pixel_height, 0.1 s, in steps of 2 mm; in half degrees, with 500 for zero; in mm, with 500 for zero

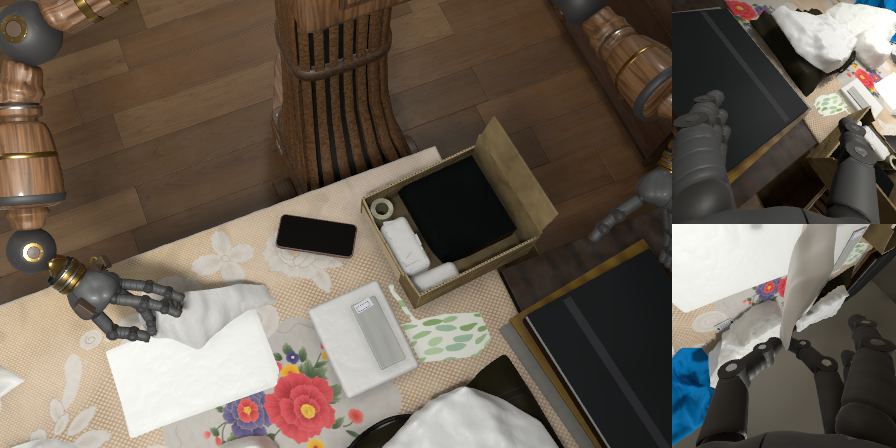R -328 1300 295, 69 58 -43, 72 -50 49, 0, tips 0 -11 146, 23 78 145, 0 5 149, -23 78 145. L 533 1280 441, -34 59 -73, -94 -24 25, 126, tips 0 76 145, 23 -74 147, 0 -74 147, -23 -74 147. Camera 2257, 0 94 35, 100 0 0

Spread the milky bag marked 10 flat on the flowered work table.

R130324461500503501500t500511495i500499500m500482491r500499500 L634246488
